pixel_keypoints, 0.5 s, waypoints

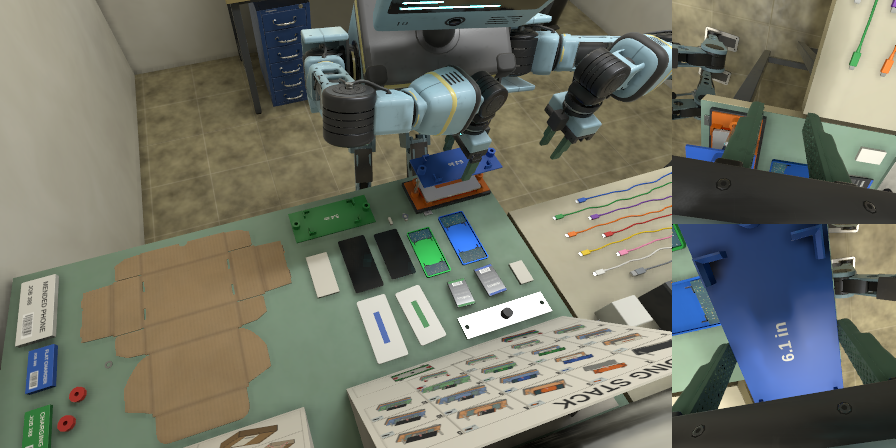R 305 -159 974, 0 53 85, -30 -81 50, 91. L 517 -184 929, 0 53 85, 28 82 -51, 36. Base. Camera 867, 0 -52 -85

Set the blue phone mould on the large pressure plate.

R630363520626436521608393515 L738326500 B500500500
